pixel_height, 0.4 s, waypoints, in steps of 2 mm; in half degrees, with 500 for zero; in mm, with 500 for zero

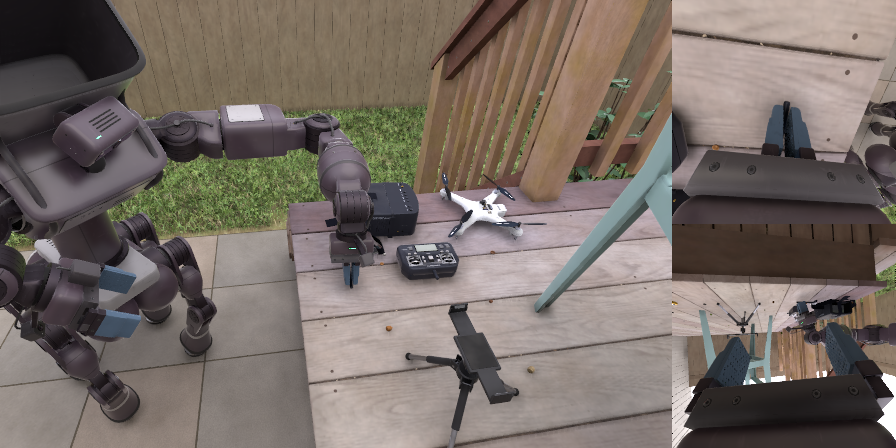R -324 509 418, 71 64 29, -44 8 90, 94. L 50 684 650, 2 96 -28, -100 0 -9, 7. Camera 1483, 1 63 78, 100 -2 0

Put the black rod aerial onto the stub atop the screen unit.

R125302487 L339299401500501500499
